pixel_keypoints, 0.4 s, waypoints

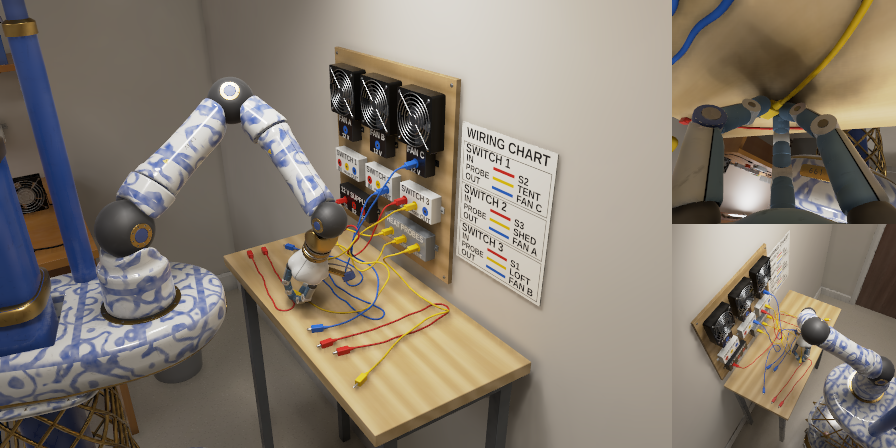R -91 165 1384, -31 69 66, -58 41 -70, 7, tips 0 -24 146, 4 0 148, -7 0 149. Base. Camera 771, -4 -90 -44

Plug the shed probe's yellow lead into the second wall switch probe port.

R473543494465587500452603488t500525488i468483471m536483469 B500500500
